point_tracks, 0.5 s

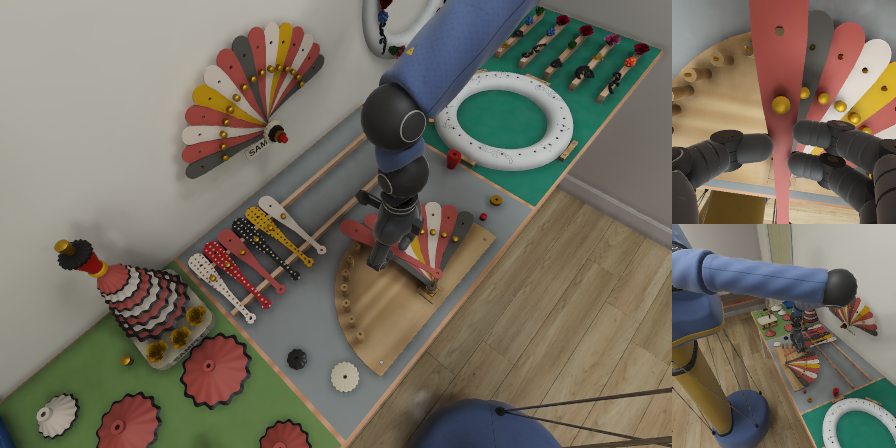R 121 54 795, 7 50 86, 60 -71 36, 13, tips 0 -21 159, 15 16 160, -15 14 160. Base. Camera 1590, -8 -51 -86
0: (395.6, 219.6, 0.692)
1: (387.4, 254.0, 0.789)
2: (396.0, 242.5, 0.801)
3: (0.000, -0.021, 0.159)
4: (0.015, 0.016, 0.160)
5: (-0.015, 0.014, 0.160)
base: (0.000, 0.000, 0.000)

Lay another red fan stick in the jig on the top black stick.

0: (395.5, 222.4, 0.700)
1: (389.1, 253.8, 0.800)
2: (394.1, 246.9, 0.807)
3: (0.000, -0.018, 0.157)
4: (0.015, 0.014, 0.160)
5: (-0.015, 0.013, 0.160)
